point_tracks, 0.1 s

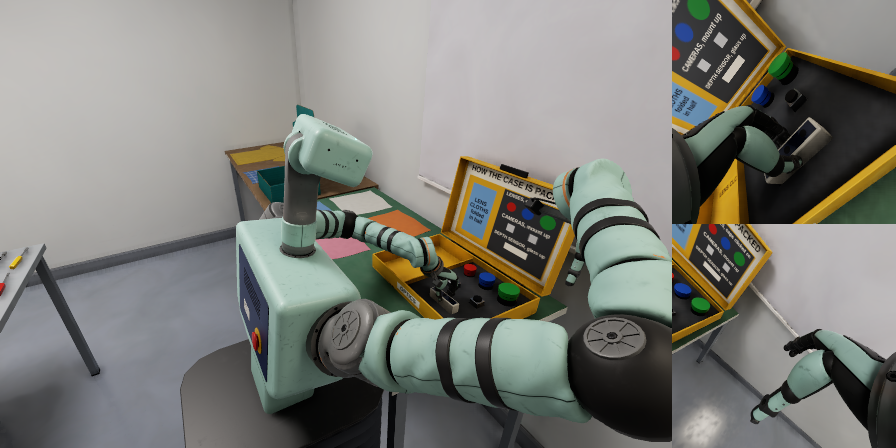R 441 84 611, 4 89 46, 90 -23 37, 81, tips 13 -10 103, 18 89 104, 3 90 105. L 328 217 1057, 3 89 46, -91 22 -37, 21, tips 13 -22 104, 17 -55 105, 3 -55 106. Base. Camera 1556, -4 -89 -46
0: (610.6, 208.9, 0.556)
1: (569.4, 279.7, 0.593)
2: (606.4, 263.5, 0.630)
3: (0.013, -0.010, 0.103)
4: (0.018, 0.089, 0.104)
5: (0.003, 0.090, 0.105)
10: (448.9, 261.7, 1.002)
11: (438.6, 297.0, 1.049)
12: (449.3, 293.1, 1.064)
13: (0.013, -0.022, 0.104)
14: (0.017, -0.055, 0.105)
15: (0.003, -0.055, 0.106)
base: (0.000, 0.000, 0.000)

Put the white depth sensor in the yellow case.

0: (610.5, 208.9, 0.556)
1: (569.4, 279.6, 0.593)
2: (606.3, 263.4, 0.630)
10: (448.2, 263.8, 1.006)
11: (440.0, 298.2, 1.056)
12: (446.8, 295.7, 1.065)
13: (0.016, -0.042, 0.098)
14: (0.016, -0.042, 0.101)
15: (0.003, -0.048, 0.102)
